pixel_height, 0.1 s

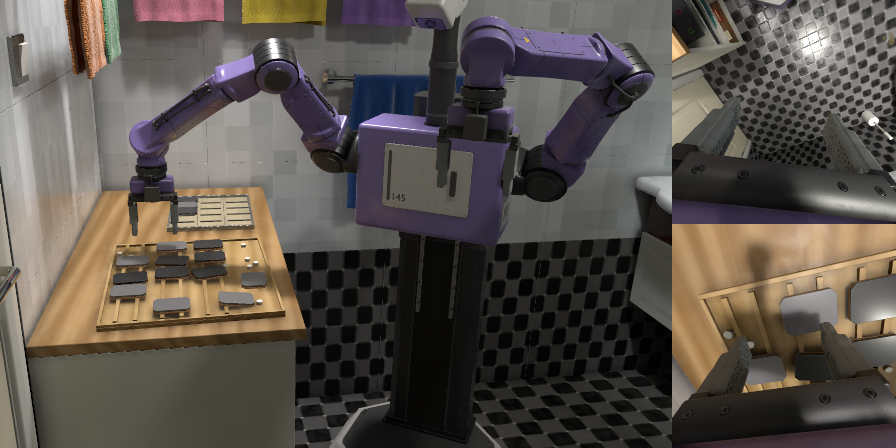R -407 526 1459, 0 100 0, 98 0 20, 79. L 229 279 1028, 0 100 0, 92 0 -39, 94. Base. Camera 597, 1 33 95, 100 -3 0

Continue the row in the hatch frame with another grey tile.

R145240070499499500500 L473182318 B500500500
